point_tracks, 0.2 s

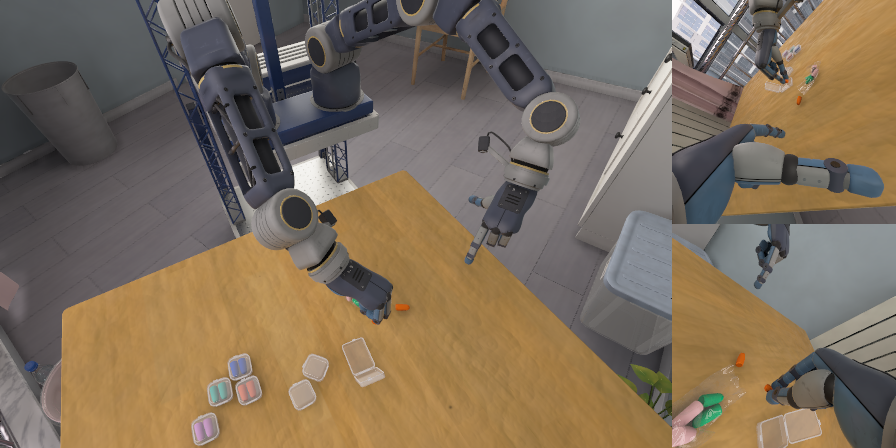R 64 143 574, 19 74 64, 89 15 -44, 0, tips 12 33 106, 14 45 106, 5 37 56, -8 35 50. L 267 31 633, 7 65 75, 57 -65 51, 74, tips 68 23 79, 24 -93 102, 4 -33 54, -9 -32 50. Camera 583, -7 -66 -75
0: (364.7, 261.5, 0.497)
1: (369.0, 310.6, 0.578)
2: (380.7, 313.9, 0.569)
3: (0.012, 0.033, 0.106)
4: (0.014, 0.045, 0.106)
5: (0.005, 0.037, 0.056)
6: (-0.008, 0.035, 0.050)
10: (505.8, 191.6, 0.542)
11: (495.2, 223.4, 0.656)
12: (476.4, 259.1, 0.609)
13: (0.068, 0.023, 0.079)
14: (0.024, -0.093, 0.102)
15: (0.004, -0.033, 0.054)
16: (-0.009, -0.032, 0.050)

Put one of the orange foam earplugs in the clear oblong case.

0: (355.1, 261.5, 0.497)
1: (364.5, 312.7, 0.575)
2: (375.4, 317.1, 0.563)
3: (0.013, 0.044, 0.102)
4: (0.016, 0.034, 0.102)
6: (-0.008, 0.035, 0.049)
10: (505.8, 191.5, 0.542)
11: (495.3, 223.4, 0.656)
12: (476.5, 259.0, 0.609)
14: (0.024, -0.092, 0.102)
15: (0.004, -0.034, 0.055)
